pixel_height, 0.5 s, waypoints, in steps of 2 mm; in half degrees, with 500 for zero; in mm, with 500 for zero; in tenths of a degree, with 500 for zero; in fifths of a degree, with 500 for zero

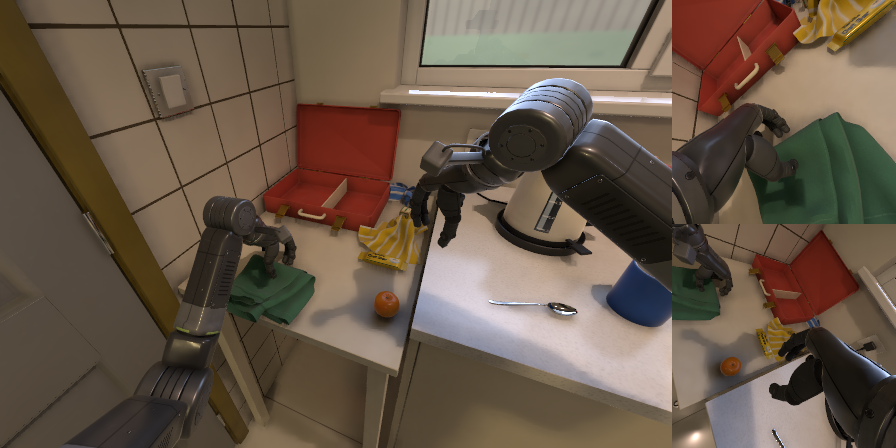R 154 279 378, 0 100 0, -30 0 95, 46, tips 15 17 124, 24 77 125, 6 78 125, -10 40 66, -21 39 60. L -152 472 500, -3 100 -6, -41 -7 -91, 45, tips 14 -17 124, 24 -77 125, 6 -77 126, -10 -40 66, -22 -39 60. Base. Head 17 29. Camera 1330, -2 57 82, 100 3 0

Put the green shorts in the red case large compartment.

R431228526500500500499t500500500i500500500m500500500l500500500 L279268428500500500489t501495500i500505500m500506500r499500500l500500500 B500500500
